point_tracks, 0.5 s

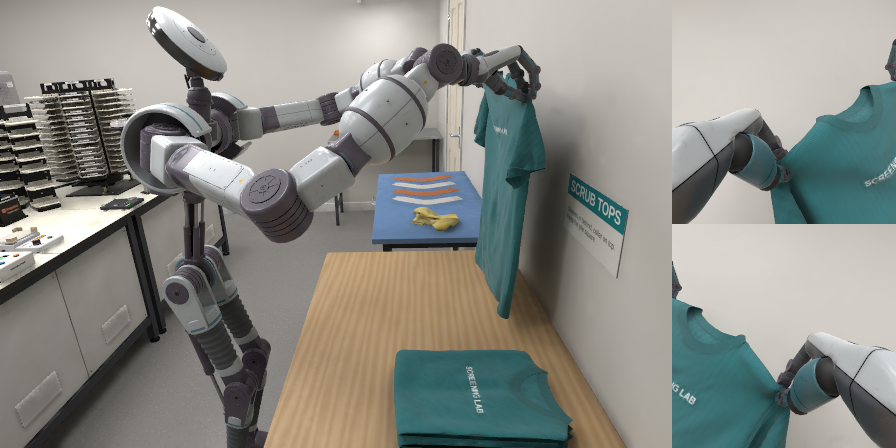R 441 -307 1033, 74 53 41, 62 -78 -9, 0, tips 21 49 154, 31 65 156, 4 59 153. L 482 -450 1405, 68 73 -11, -55 60 58, 0, tips 18 -49 153, 30 -62 155, 4 -61 153. Base. Camera 763, -7 -94 -35
0: (493.5, 56.3, 0.983)
1: (520.9, 95.2, 1.034)
2: (526.5, 88.3, 1.032)
3: (0.021, 0.049, 0.154)
4: (0.031, 0.065, 0.156)
5: (0.004, 0.059, 0.153)
10: (459.9, 55.6, 1.418)
11: (484.2, 84.0, 1.411)
12: (488.9, 79.1, 1.399)
13: (0.018, -0.049, 0.153)
14: (0.030, -0.062, 0.155)
15: (0.004, -0.061, 0.153)
base: (0.000, 0.000, 0.000)

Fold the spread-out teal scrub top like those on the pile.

0: (518.5, 59.8, 0.978)
1: (547.0, 96.5, 1.027)
2: (552.6, 89.1, 1.025)
3: (0.026, 0.086, 0.135)
4: (0.028, 0.037, 0.142)
5: (0.007, 0.050, 0.148)
10: (476.8, 58.5, 1.418)
11: (503.0, 85.3, 1.408)
12: (507.7, 79.9, 1.396)
13: (0.026, -0.087, 0.136)
14: (0.028, -0.037, 0.143)
15: (0.007, -0.051, 0.148)
